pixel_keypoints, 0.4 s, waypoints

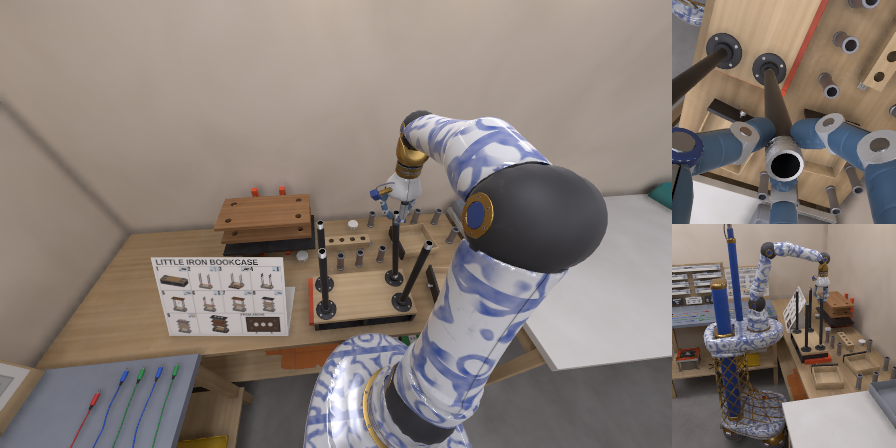R 171 -19 644, 0 70 71, 2 -71 70, 14, tips 0 -15 145, 12 7 144, -15 8 145. Base. Head -6 46. Camera 1609, 0 -70 -72

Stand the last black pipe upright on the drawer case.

R566441508559500502556484512t498529480i473480478m537477463 B500500500
